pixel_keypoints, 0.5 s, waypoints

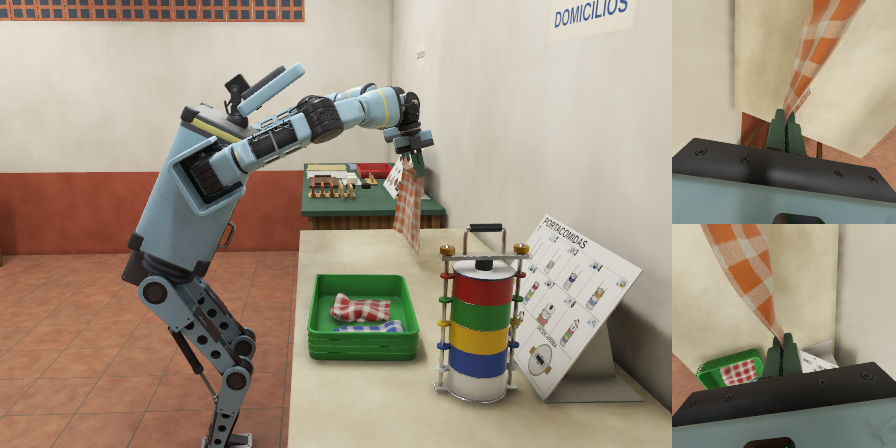R 257 -154 1613, 26 95 15, 97 -26 0, 2. L 244 -230 1844, 25 90 36, -96 27 1, 2. Base. Camera 580, 0 -97 -25

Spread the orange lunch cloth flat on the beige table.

R573369501581427501584426501 L560353502567404502570403502 B500500500
